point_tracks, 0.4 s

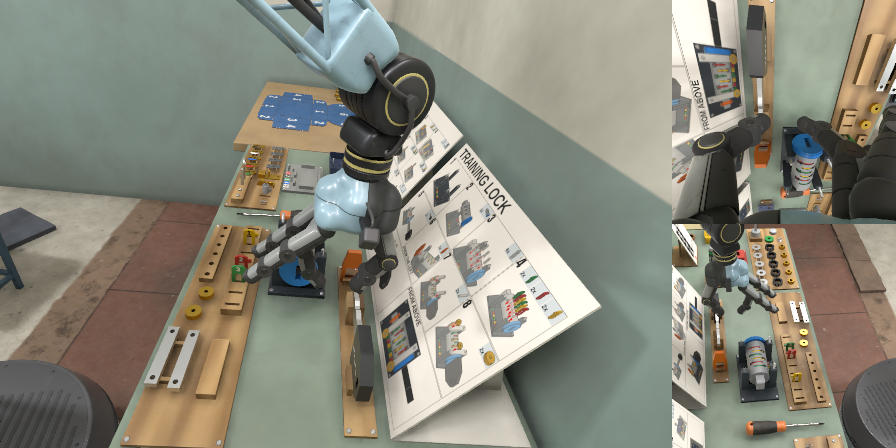R 4 80 561, -18 83 53, -98 -13 -13, 35, tips 0 -30 176, 30 125 157, 0 28 178, -30 122 160. Camera 487, 12 -83 -54
0: (354.5, 208.5, 0.498)
1: (355.9, 278.7, 0.565)
2: (319.6, 274.4, 0.558)
3: (0.000, -0.030, 0.176)
4: (0.030, 0.125, 0.157)
5: (0.000, 0.028, 0.178)
6: (-0.030, 0.122, 0.160)

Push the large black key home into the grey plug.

0: (386.6, 249.7, 0.444)
1: (385.1, 321.7, 0.512)
2: (345.0, 317.6, 0.505)
3: (0.000, -0.031, 0.176)
5: (0.000, 0.029, 0.178)
6: (-0.030, 0.126, 0.156)
